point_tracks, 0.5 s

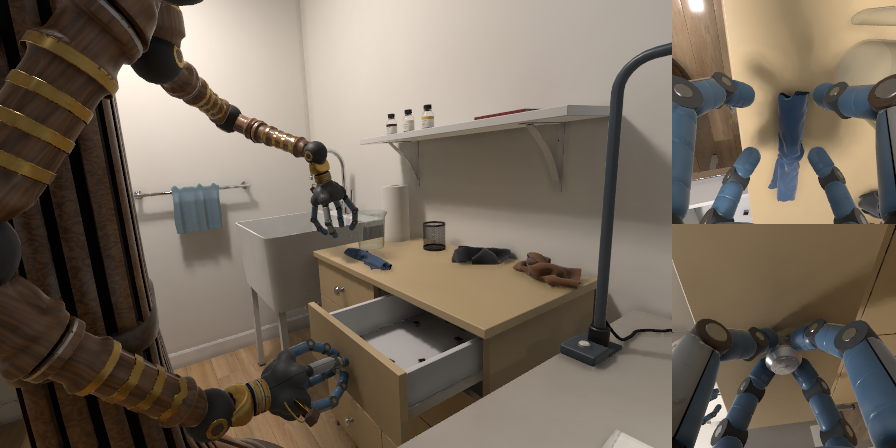R 3 319 756, 78 -3 63, -47 64 61, 26, tips 0 -21 178, 22 0 178, 0 24 178, -25 0 179. L 8 15 1242, 28 92 29, 23 -36 90, 80, tips 0 50 179, 50 0 179, 0 -50 179, -50 0 179. Base. Camera 494, -7 -98 -18
0: (290.1, 383.0, 0.680)
1: (341.2, 361.7, 0.742)
2: (331.5, 369.4, 0.770)
3: (0.000, -0.021, 0.178)
4: (0.022, 0.000, 0.178)
5: (0.000, 0.024, 0.178)
6: (-0.025, 0.000, 0.179)
10: (327.9, 196.6, 1.208)
11: (340.0, 222.4, 1.287)
12: (333.9, 232.4, 1.197)
13: (0.000, 0.050, 0.179)
14: (0.050, 0.000, 0.179)
15: (0.000, -0.050, 0.179)
16: (-0.050, 0.000, 0.179)
base: (0.000, 0.000, 0.000)

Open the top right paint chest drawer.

0: (284.4, 385.4, 0.673)
1: (335.1, 365.1, 0.738)
2: (328.7, 370.4, 0.757)
3: (-0.001, -0.008, 0.171)
4: (0.001, 0.002, 0.166)
5: (0.000, 0.002, 0.166)
6: (-0.001, 0.000, 0.166)
10: (327.8, 196.5, 1.207)
11: (340.0, 222.3, 1.287)
12: (333.8, 232.4, 1.197)
13: (0.000, 0.049, 0.179)
